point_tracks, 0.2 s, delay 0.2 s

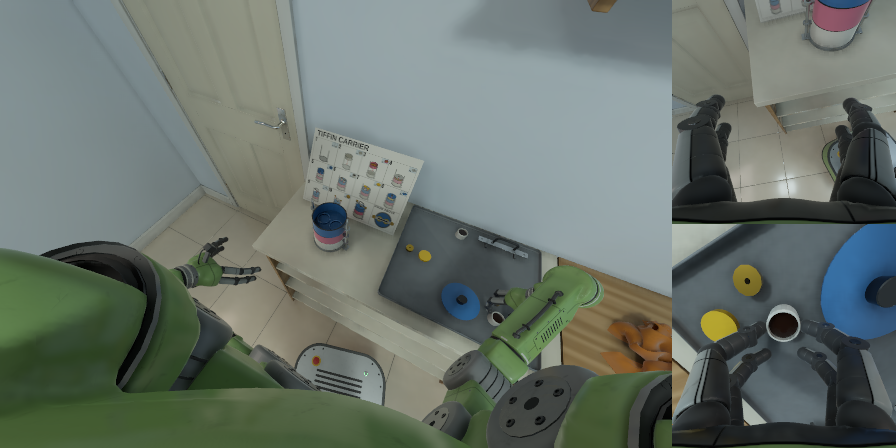R 516 278 697, 0 56 83, -64 -63 43, 35, tips 18 -26 147, 18 26 147, -18 24 147, -18 -24 146. L -302 108 691, 39 -13 91, 77 58 -24, 126, tips 18 74 147, 18 -74 147, -18 -74 147, -18 74 147. Base. Camera 765, 0 -56 -83
0: (528.1, 301.9, 0.598)
1: (509.5, 319.6, 0.685)
2: (492.4, 305.4, 0.709)
3: (0.018, -0.026, 0.147)
4: (0.018, 0.026, 0.147)
5: (-0.018, 0.024, 0.147)
6: (-0.018, -0.024, 0.146)
10: (200.6, 270.4, 0.581)
11: (253.2, 273.0, 0.673)
12: (221.5, 243.5, 0.709)
13: (0.018, 0.074, 0.147)
14: (0.018, -0.074, 0.147)
15: (-0.018, -0.074, 0.147)
16: (-0.018, 0.074, 0.147)
base: (0.000, 0.000, 0.000)

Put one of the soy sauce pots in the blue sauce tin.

0: (535.2, 296.5, 0.574)
1: (512.4, 313.4, 0.664)
2: (499.4, 303.0, 0.681)
3: (0.018, -0.023, 0.146)
4: (0.018, 0.023, 0.146)
10: (200.6, 270.4, 0.581)
11: (253.2, 273.0, 0.673)
12: (221.6, 243.5, 0.709)
